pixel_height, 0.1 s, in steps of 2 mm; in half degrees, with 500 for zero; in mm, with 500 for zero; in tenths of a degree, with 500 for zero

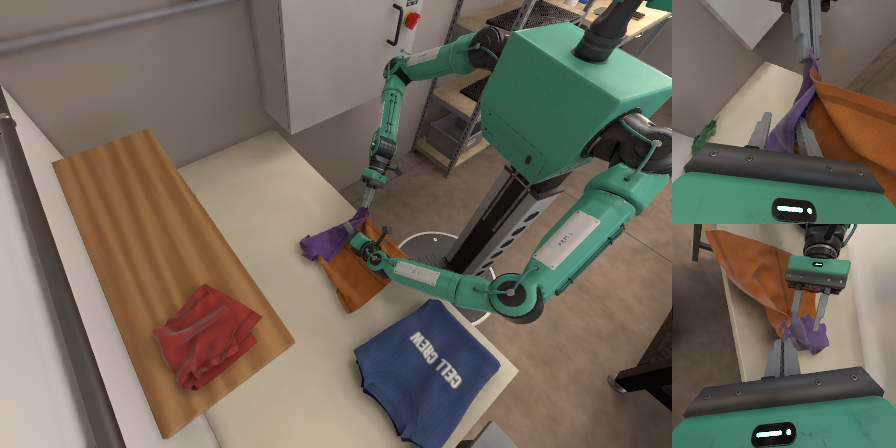R 154 886 728, -28 65 -71, -55 -71 -43, 3. L 101 917 643, -41 30 86, 66 75 5, 37. Base. Camera 1776, 4 81 58, 100 -5 0

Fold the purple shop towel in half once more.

R365203445500500500498 L350227433500501500498
